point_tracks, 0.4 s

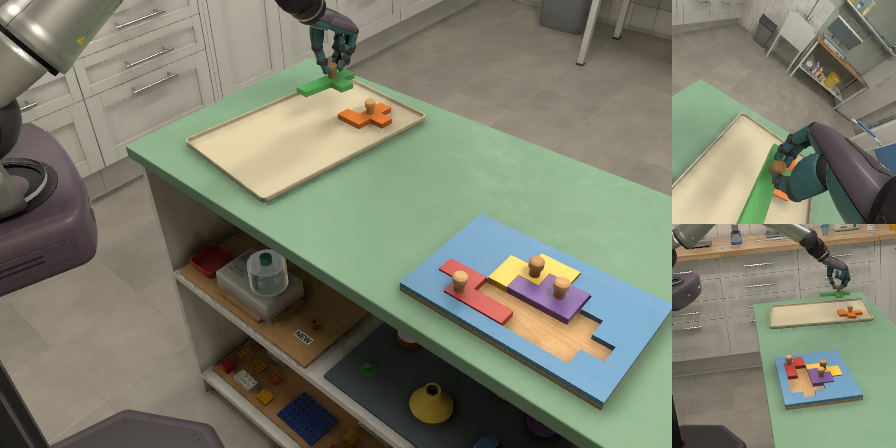R -7 -318 1281, 4 77 64, 76 -43 48, 14, tips 14 31 124, 25 60 126, 6 59 125, -10 43 56, -22 42 51. Base. Camera 676, -4 -77 -63
0: (328.9, 4.1, 1.205)
1: (324.8, 66.3, 1.273)
2: (337.8, 60.9, 1.290)
3: (0.014, 0.031, 0.124)
4: (0.025, 0.060, 0.126)
5: (0.006, 0.059, 0.125)
6: (-0.010, 0.043, 0.056)
7: (-0.022, 0.042, 0.051)
base: (0.000, 0.000, 0.000)

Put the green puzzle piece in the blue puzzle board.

0: (355.5, 25.4, 1.122)
1: (351.7, 88.9, 1.195)
2: (361.5, 86.4, 1.202)
3: (0.017, 0.044, 0.120)
4: (0.023, 0.051, 0.123)
5: (0.006, 0.057, 0.124)
7: (-0.021, 0.041, 0.052)
